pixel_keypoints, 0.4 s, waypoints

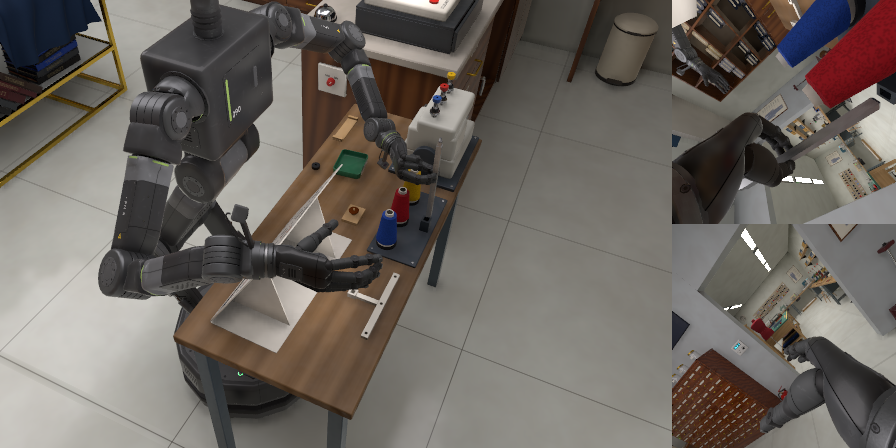R 30 33 1026, 79 -37 49, 61 53 -59, 96, tips 15 -12 123, 21 106 124, 4 106 125, -13 107 122, -28 104 102. L 257 -129 1583, 91 31 -28, 42 -64 64, 9, tips 15 -33 124, 23 -57 125, 6 -57 125, -10 -38 59, -21 -40 53. Base. Camera 1240, 3 -70 -71

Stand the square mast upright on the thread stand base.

L552410504595427503592434506t502481494i498511496m499509495r500500500l500500500 B500500500
